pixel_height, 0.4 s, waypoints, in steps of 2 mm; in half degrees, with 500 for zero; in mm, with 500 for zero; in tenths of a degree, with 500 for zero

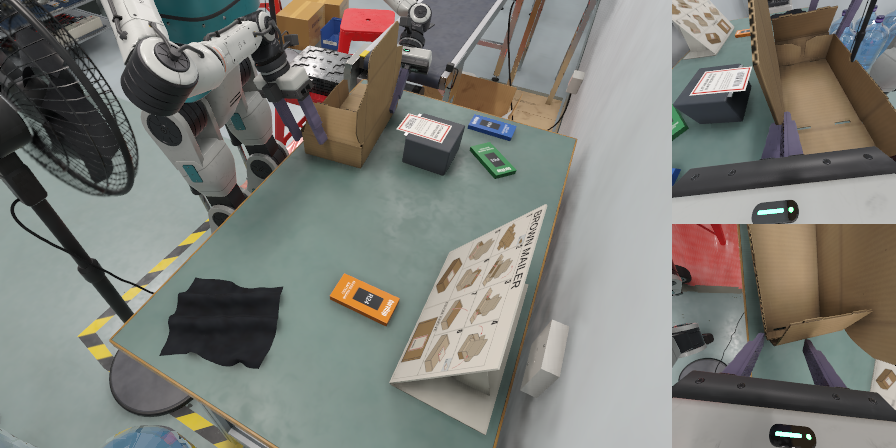R -64 598 799, 37 93 -8, 73 -34 -59, 73. L 147 627 966, -31 59 -74, -92 1 40, 2. Base. Camera 1390, 0 75 66, 100 0 0

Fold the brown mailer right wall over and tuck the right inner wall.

R315127402485497496504 L387108378500501501498 B500500500
